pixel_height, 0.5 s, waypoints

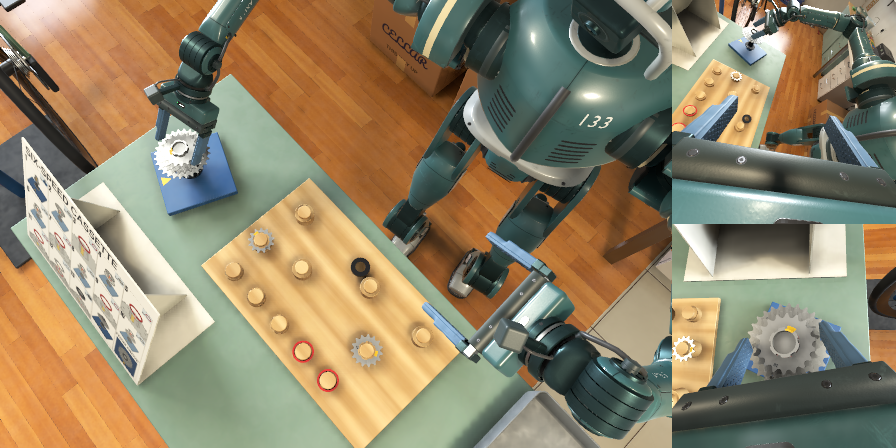R -307 944 490, -37 79 -49, -81 -2 58, 85. L 174 635 147, -49 53 70, 66 -30 69, 110. Base. Camera 1084, 2 95 32, 100 -2 0

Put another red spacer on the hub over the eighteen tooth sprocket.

R180151161499497500500 L464276449
